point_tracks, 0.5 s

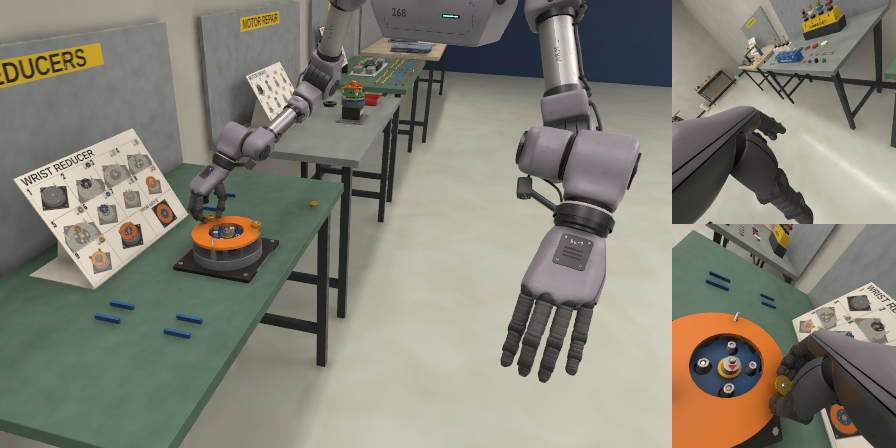R -339 -21 1324, -3 89 46, -75 29 -60, 29, tips 15 25 124, 22 69 125, 5 69 125, -11 40 66, -27 38 60. L 241 136 604, -3 89 46, 57 -36 73, 96, tips 15 12 123, 26 -105 124, 5 -106 125, -16 -106 122, -40 -102 103. Base. Camera 692, 3 -89 -46
0: (205.6, 173.9, 1.269)
1: (218.0, 212.6, 1.339)
2: (201.5, 217.7, 1.310)
3: (0.015, 0.025, 0.124)
4: (0.022, 0.069, 0.125)
5: (0.005, 0.069, 0.125)
6: (-0.011, 0.040, 0.066)
7: (-0.027, 0.038, 0.060)
10: (552.4, 249.3, 0.549)
11: (542.3, 309.8, 0.647)
12: (516.0, 359.8, 0.561)
13: (0.015, 0.012, 0.123)
14: (0.026, -0.105, 0.124)
15: (0.005, -0.106, 0.125)
16: (-0.016, -0.106, 0.122)
17: (-0.040, -0.102, 0.103)
base: (0.000, 0.000, 0.000)

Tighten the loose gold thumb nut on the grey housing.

0: (205.1, 173.7, 1.270)
1: (211.2, 210.7, 1.348)
2: (207.5, 219.1, 1.304)
3: (0.014, 0.024, 0.124)
4: (0.023, 0.070, 0.125)
5: (0.005, 0.070, 0.125)
6: (-0.012, 0.040, 0.065)
7: (-0.027, 0.037, 0.060)
10: (552.4, 249.2, 0.549)
11: (542.3, 309.8, 0.646)
12: (516.0, 359.7, 0.561)
